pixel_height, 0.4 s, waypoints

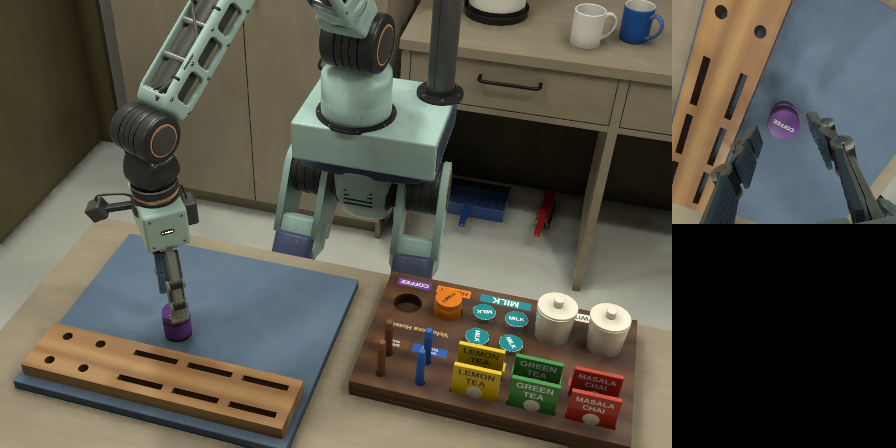R -241 868 947, 1 100 0, -39 1 92, 58. Base. Camera 965, 0 61 79, 100 0 0

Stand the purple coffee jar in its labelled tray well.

R173308068
